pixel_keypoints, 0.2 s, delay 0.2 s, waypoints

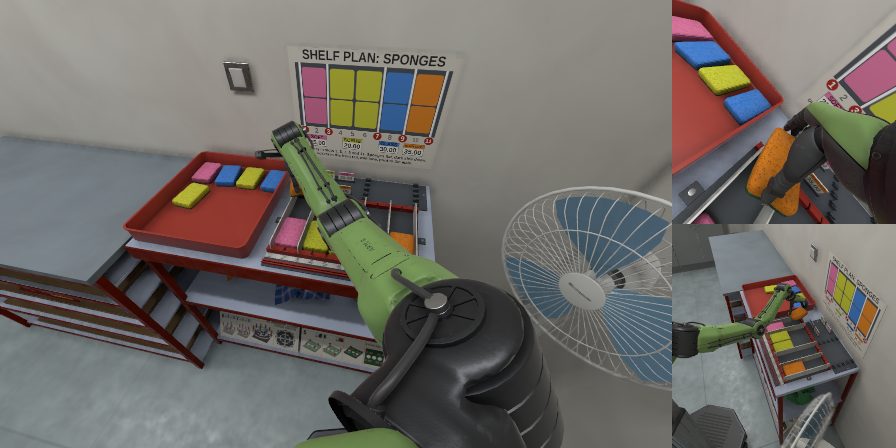R -127 -148 855, 7 69 72, -11 -71 69, 96, tips 15 -9 124, 21 102 125, 4 102 125, -13 98 121. Base. Head -49 46. Camera 617, 0 -70 -72

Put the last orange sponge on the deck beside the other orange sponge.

R454381498460446502460417494t500503501i500500500m500499500r500498500 B396511378 E500500
